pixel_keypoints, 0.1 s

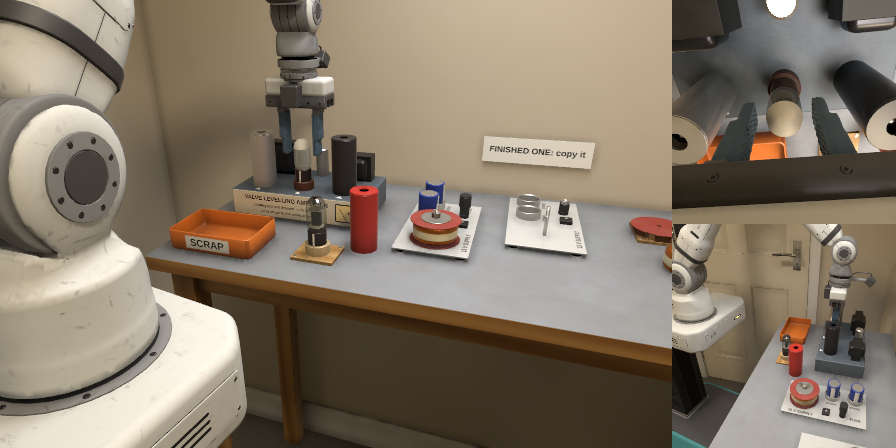R -61 -139 880, 2 92 40, 94 12 -32, 48. Camera 356, -2 -92 -40

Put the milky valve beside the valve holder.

R463303512452402510481406513
